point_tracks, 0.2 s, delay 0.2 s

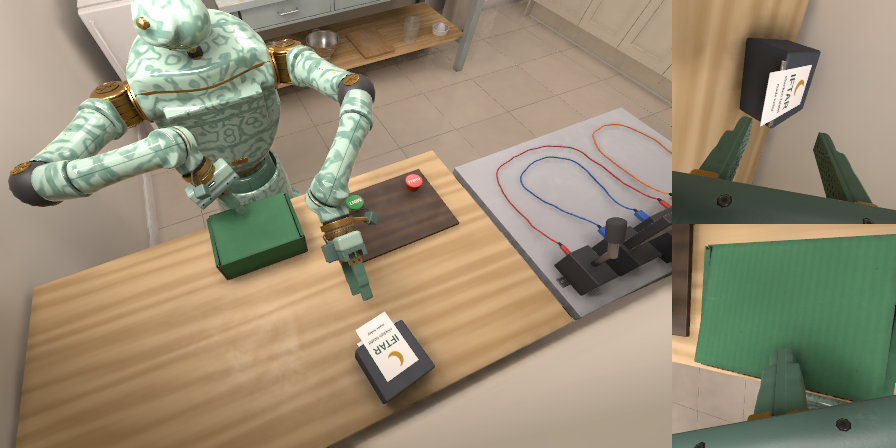R -240 -37 784, 45 58 68, -72 69 -10, 0. L 50 137 641, 33 94 1, 25 -7 -97, 60. Base. Camera 752, -3 -54 -84
0: (203.7, 175.5, 0.702)
1: (242.1, 205.4, 0.785)
2: (236.1, 210.9, 0.783)
10: (340.1, 234.5, 0.640)
11: (366.1, 292.6, 0.603)
12: (353.6, 287.4, 0.680)
base: (0.000, 0.000, 0.000)

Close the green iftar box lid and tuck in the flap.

0: (204.5, 177.2, 0.706)
1: (242.7, 206.8, 0.789)
2: (236.7, 212.2, 0.787)
10: (340.2, 234.7, 0.640)
11: (366.2, 292.8, 0.603)
12: (353.6, 287.6, 0.680)
